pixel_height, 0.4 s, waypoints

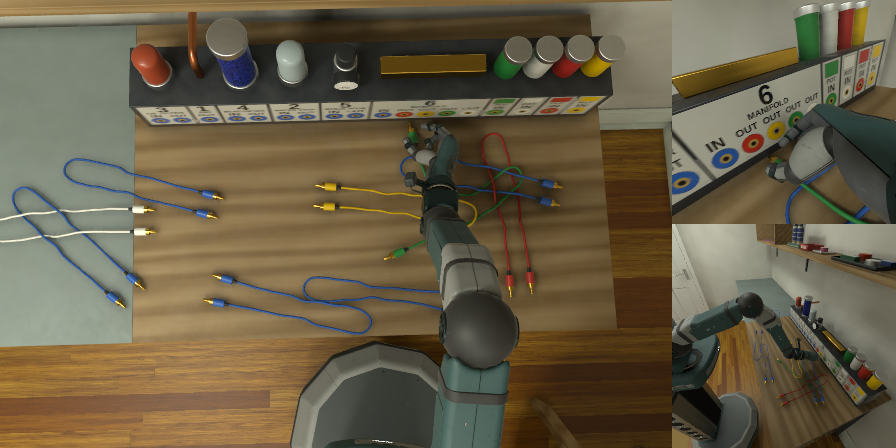R 176 1237 347, -51 61 60, 76 0 65, 18, tips 15 24 125, 15 71 126, 6 43 75. Base. Camera 1276, 1 99 13, 100 -1 0

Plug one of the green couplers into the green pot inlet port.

R414137010500500500501t500500500i500500500m501500500
